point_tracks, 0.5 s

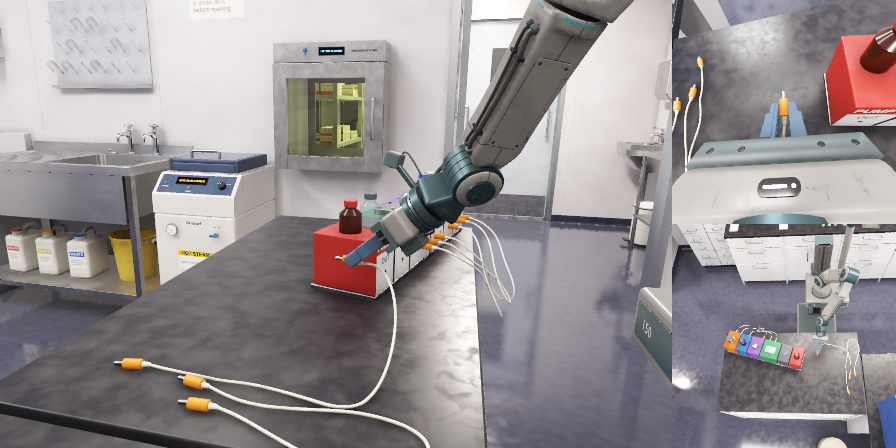R 32 53 768, -70 54 46, 41 -21 89, 12. Base. Camera 1203, 1 -97 -24
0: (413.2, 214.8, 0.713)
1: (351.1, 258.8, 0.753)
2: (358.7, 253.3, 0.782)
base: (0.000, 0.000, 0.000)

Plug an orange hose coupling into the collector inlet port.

0: (425.4, 213.0, 0.714)
1: (366.0, 257.9, 0.761)
2: (370.5, 254.5, 0.778)
base: (0.000, 0.000, 0.001)
